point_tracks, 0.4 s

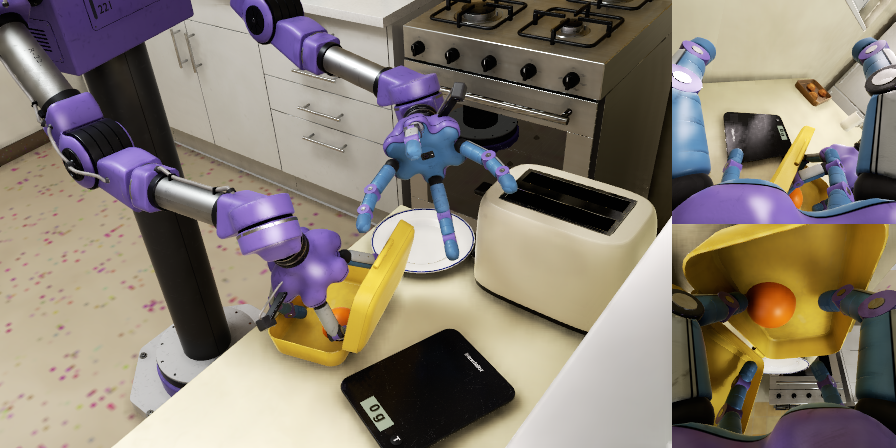R 0 122 1138, 36 45 81, -22 -81 55, 123, tips 0 -70 178, 69 -2 179, 0 72 179, -72 0 179. L 145 -30 987, 1 72 -70, -36 -65 -67, 195, tips 0 110 179, 110 0 179, 0 -110 179, -110 0 179. Camera 832, -11 -79 -60
0: (307.2, 266.3, 1.040)
1: (344.7, 332.1, 1.098)
2: (326.4, 259.4, 1.177)
3: (0.000, -0.070, 0.178)
4: (0.069, -0.002, 0.179)
5: (0.000, 0.072, 0.179)
6: (-0.072, 0.000, 0.179)
10: (424.6, 150.7, 1.070)
11: (412.7, 150.2, 0.914)
12: (450.6, 248.4, 1.059)
13: (0.000, 0.110, 0.179)
14: (0.110, 0.000, 0.179)
15: (0.000, -0.110, 0.179)
16: (-0.110, 0.000, 0.179)

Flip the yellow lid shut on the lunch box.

0: (306.6, 266.8, 1.041)
1: (344.1, 326.4, 1.104)
2: (328.0, 264.9, 1.172)
3: (0.000, -0.060, 0.179)
4: (0.061, 0.000, 0.179)
5: (0.000, 0.061, 0.179)
6: (-0.061, 0.000, 0.179)
10: (424.7, 150.8, 1.070)
11: (412.7, 150.3, 0.914)
12: (450.6, 248.4, 1.059)
